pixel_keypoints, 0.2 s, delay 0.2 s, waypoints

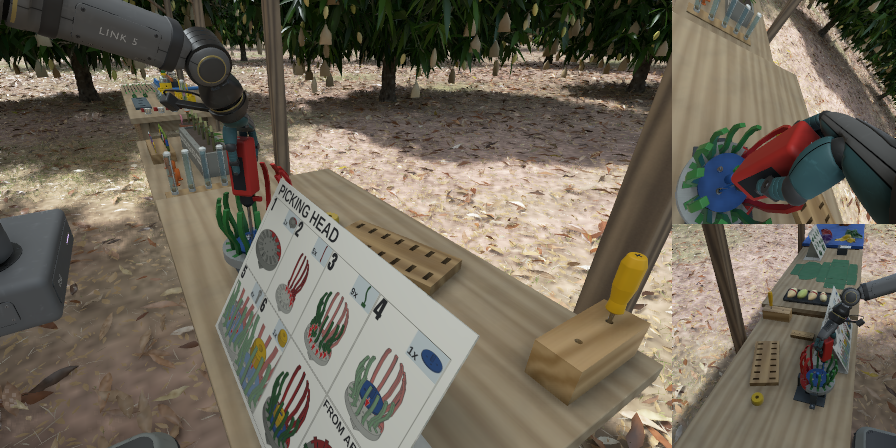R -176 -113 694, -1 90 43, 24 -42 88, 35, tips 15 14 104, 20 63 105, 6 62 105. Base. Camera 479, 0 -89 -46

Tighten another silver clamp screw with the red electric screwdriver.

R401321505403423515412414495t504538485i498480494m498480492 B499501500
